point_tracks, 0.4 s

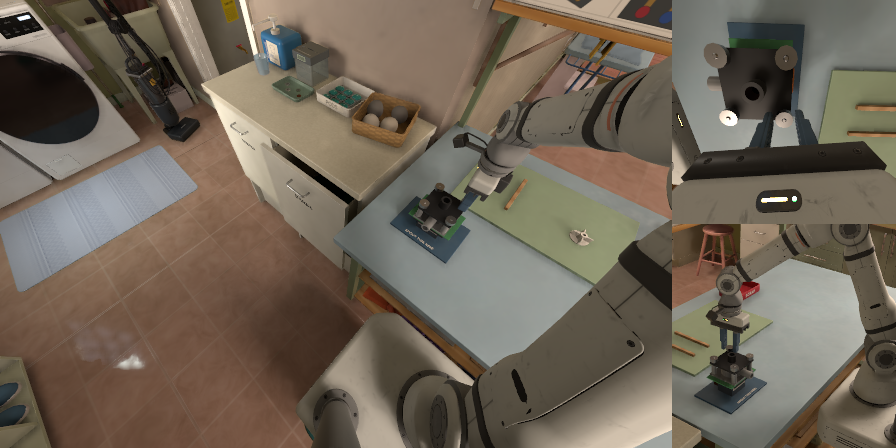R 337 -58 622, -1 53 85, 60 -68 43, 31. Base. Camera 626, 0 -53 -85
0: (491.8, 166.5, 0.521)
1: (462.2, 206.9, 0.611)
2: (469.3, 194.4, 0.633)
base: (0.000, 0.000, 0.000)

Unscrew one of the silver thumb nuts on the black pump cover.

0: (491.1, 166.8, 0.521)
1: (455.5, 200.2, 0.623)
2: (475.4, 200.9, 0.622)
